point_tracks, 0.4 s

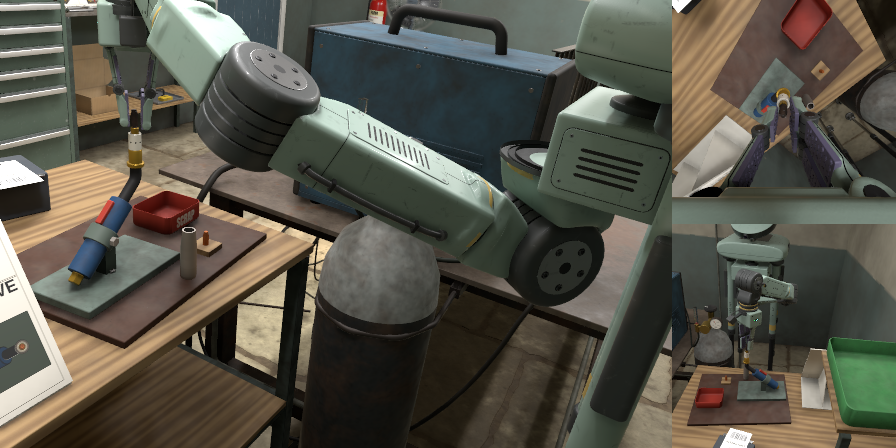R -282 -155 845, -11 90 43, 95 -3 32, 15. Camera 502, 12 -90 -42
0: (131.5, 23.3, 0.794)
1: (120.9, 111.8, 0.839)
2: (147.0, 112.5, 0.850)

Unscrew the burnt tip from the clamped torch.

0: (127.6, 22.5, 0.794)
1: (122.4, 108.4, 0.853)
2: (138.4, 114.4, 0.837)
